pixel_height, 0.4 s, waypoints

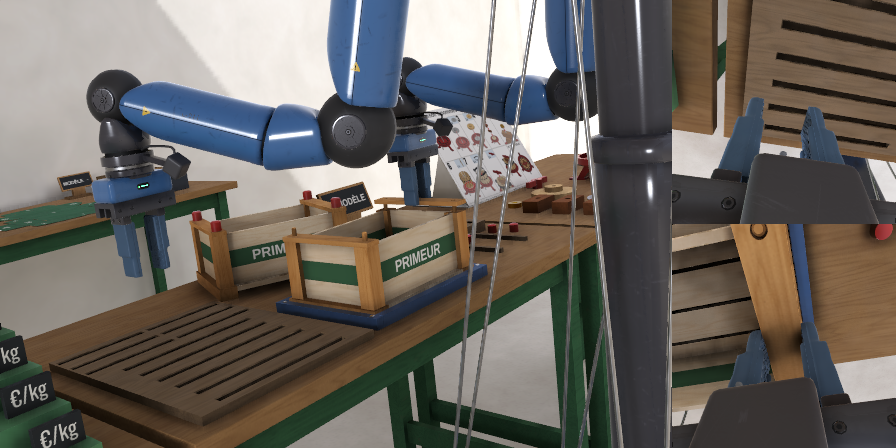R 125 243 1416, 0 100 0, 68 0 74, 29. L -287 216 1000, 0 100 0, 68 0 74, 34. Base. Camera 383, -2 19 98, 99 13 0

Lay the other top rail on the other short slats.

R417201130500500500471 L146263167500500500500 B500500500
